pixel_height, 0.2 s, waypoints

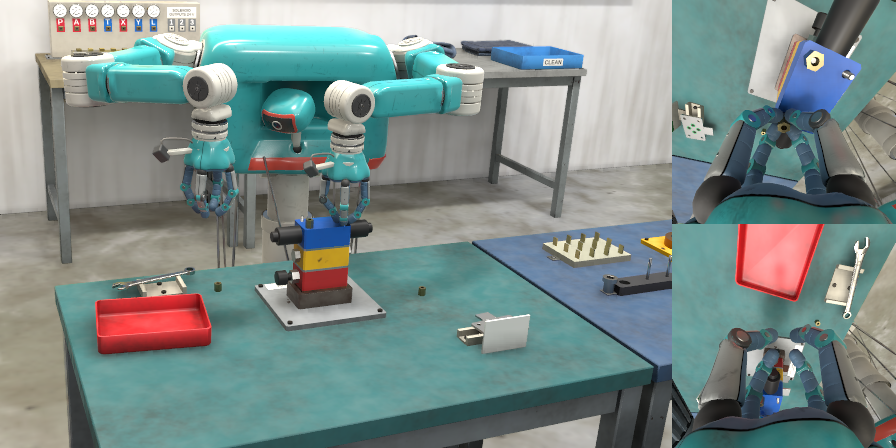R -195 497 1441, -1 100 1, 22 -1 98, 23, tips 0 -18 123, 18 0 123, 0 18 123, -18 0 123. L 41 528 1518, 1 100 0, -100 1 3, 8, tips 0 11 123, 11 0 123, 0 -11 123, -11 0 123. Base. Camera 707, 2 34 94, 100 -5 0

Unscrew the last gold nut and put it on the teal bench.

R208207210500500500499t500500500i501500500m500501500r500500500 L343214182499387500492t500486492i480501488m500518489r519501488 B500500500
